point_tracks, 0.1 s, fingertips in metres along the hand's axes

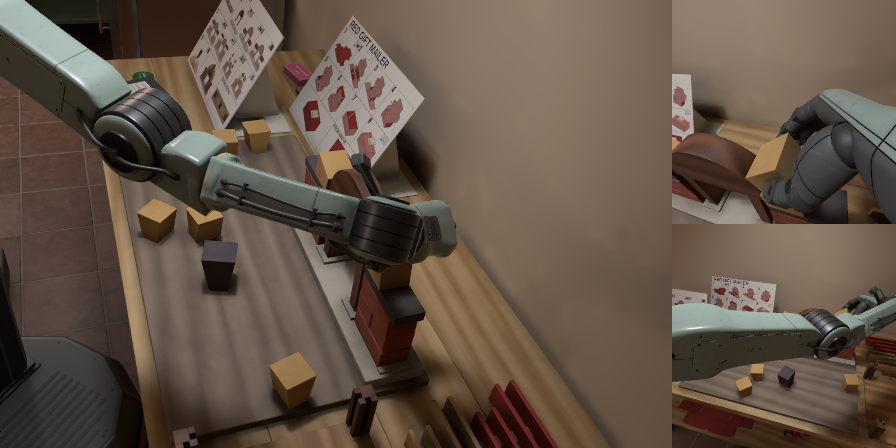R 96 12 1025, -31 17 93, 93 -13 33, 48, tips 19 21 149, 30 88 150, 8 88 150, -14 52 67. Base. Camera 926, 12 -76 -64
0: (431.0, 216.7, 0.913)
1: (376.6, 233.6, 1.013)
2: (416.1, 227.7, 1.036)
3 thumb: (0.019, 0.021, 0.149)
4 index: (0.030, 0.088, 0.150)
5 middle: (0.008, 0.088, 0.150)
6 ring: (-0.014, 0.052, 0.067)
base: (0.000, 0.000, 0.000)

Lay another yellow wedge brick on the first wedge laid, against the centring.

0: (428.3, 221.6, 0.923)
1: (379.0, 237.1, 1.026)
2: (409.7, 232.5, 1.044)
3 thumb: (0.022, 0.050, 0.142)
4 index: (0.029, 0.074, 0.147)
5 middle: (0.008, 0.073, 0.146)
